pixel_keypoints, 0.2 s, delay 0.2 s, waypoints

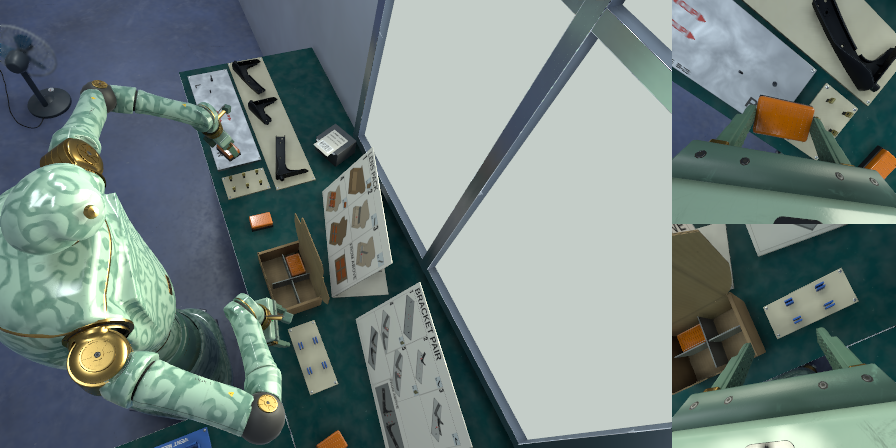R -150 296 1242, 38 38 84, 15 88 -46, 87. L -392 -279 1568, 13 28 95, 71 64 -29, 75. Base. Camera 2177, 9 -49 -87

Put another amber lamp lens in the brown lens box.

R442681476468673472457736465 L388392472409425475394403473 B500499500
